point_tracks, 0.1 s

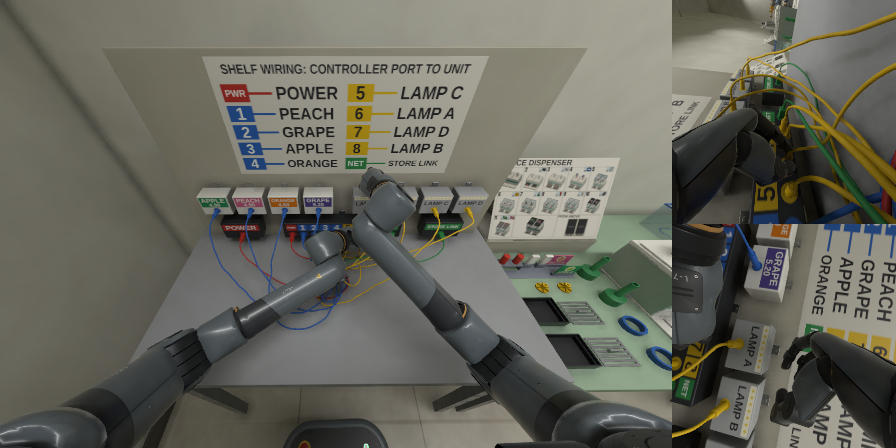R 136 -96 620, 59 -8 80, -68 -58 44, 16, tips 17 24 107, 26 69 109, 6 44 75, -13 40 67. L 77 47 751, 4 -2 100, -97 23 4, 0, tips 16 -34 124, 25 -58 125, 6 -44 75, -13 -41 67. Base. Camera 622, 0 -71 -70
0: (363.0, 186.3, 0.524)
1: (389.4, 191.9, 0.612)
2: (379.2, 185.2, 0.628)
3: (0.017, 0.024, 0.107)
4: (0.026, 0.069, 0.109)
5: (0.006, 0.044, 0.075)
6: (-0.013, 0.040, 0.067)
10: (360.8, 240.7, 0.631)
11: (355.2, 237.8, 0.751)
12: (361.0, 236.4, 0.750)
13: (0.016, -0.034, 0.124)
14: (0.025, -0.058, 0.125)
15: (0.006, -0.044, 0.075)
16: (-0.013, -0.041, 0.067)
base: (0.000, 0.000, 0.000)

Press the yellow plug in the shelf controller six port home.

0: (362.9, 186.3, 0.524)
1: (389.4, 192.0, 0.612)
2: (379.1, 185.1, 0.628)
3: (0.017, 0.023, 0.107)
4: (0.026, 0.069, 0.110)
6: (-0.013, 0.040, 0.068)
10: (360.8, 239.9, 0.633)
11: (355.1, 237.1, 0.754)
12: (360.9, 235.8, 0.753)
13: (0.017, -0.040, 0.122)
14: (0.024, -0.051, 0.123)
15: (0.006, -0.044, 0.074)
